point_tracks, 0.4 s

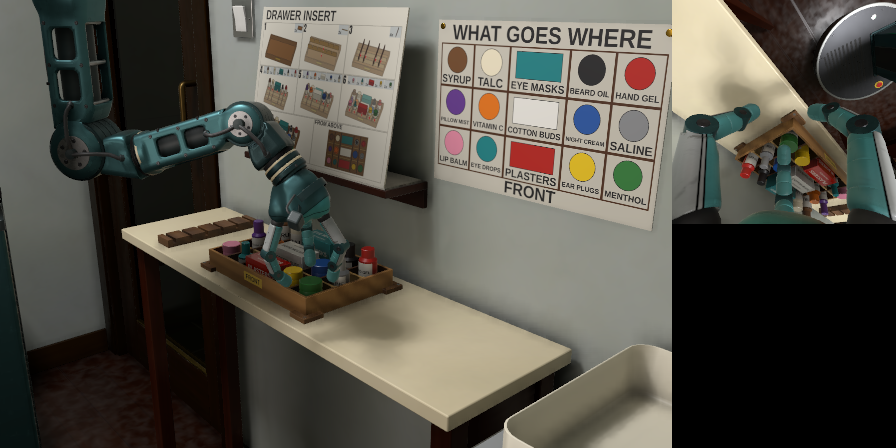R -42 70 1093, 12 91 39, -86 -10 50, 64, tips 0 -41 153, 35 20 152, -35 20 152. Base. Camera 1335, -1 -95 -31
0: (297.6, 196.4, 1.046)
1: (331.3, 271.6, 1.072)
2: (285.8, 264.5, 1.114)
3: (0.000, -0.041, 0.153)
4: (0.035, 0.020, 0.152)
5: (-0.035, 0.020, 0.152)
base: (0.000, 0.000, 0.000)

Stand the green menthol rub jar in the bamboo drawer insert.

done
